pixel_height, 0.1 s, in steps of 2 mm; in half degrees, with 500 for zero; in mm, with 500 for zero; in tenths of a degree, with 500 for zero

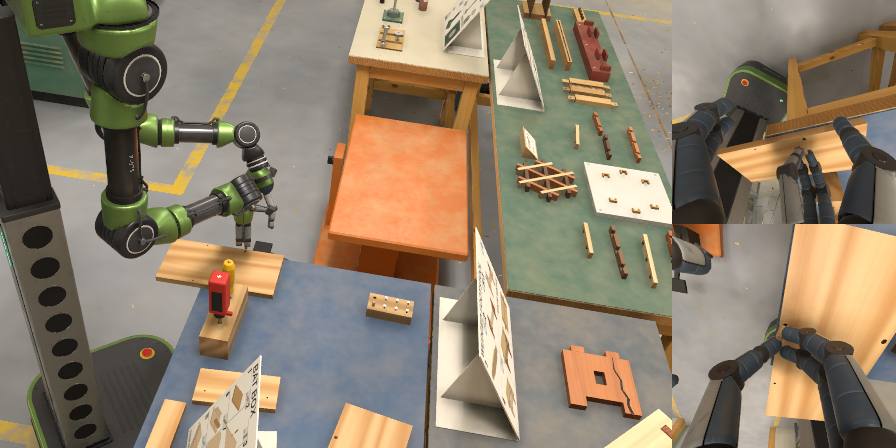R -142 1272 1431, 0 100 0, 13 0 -99, 0, tips 0 -11 145, 12 6 146, -12 2 145. L -123 1256 1531, -12 98 -15, 84 2 -55, 112, tips 0 65 146, 12 -64 146, -12 -64 146. Base. Camera 2108, 6 64 77, 100 -9 0

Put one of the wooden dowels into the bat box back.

R242241417504500503501t500502499i500496498m500500500 L252213426500500500501t500500500i500500500m500500500 B500500500
